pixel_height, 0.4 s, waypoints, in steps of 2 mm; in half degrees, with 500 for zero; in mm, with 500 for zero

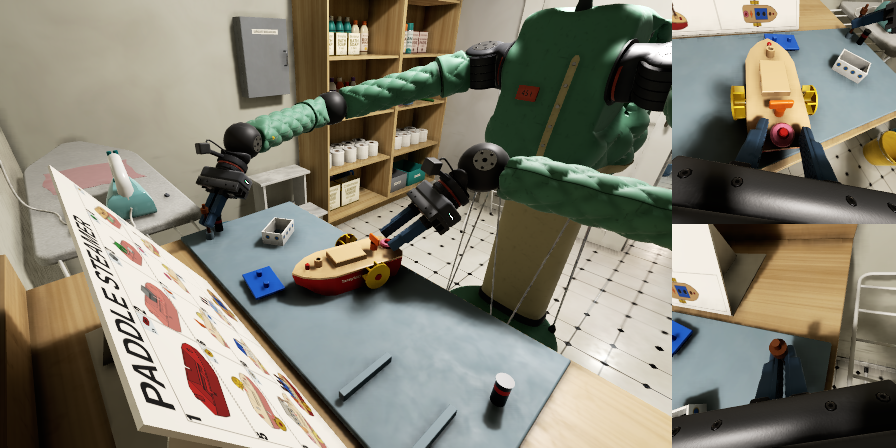R -281 346 640, -29 66 -69, -92 0 38, 5. L 109 329 546, -77 63 -13, -17 0 99, 38. Camera 1300, 0 48 88, 100 -1 0

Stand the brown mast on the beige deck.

R220208498500499500495 L418240497500494500500
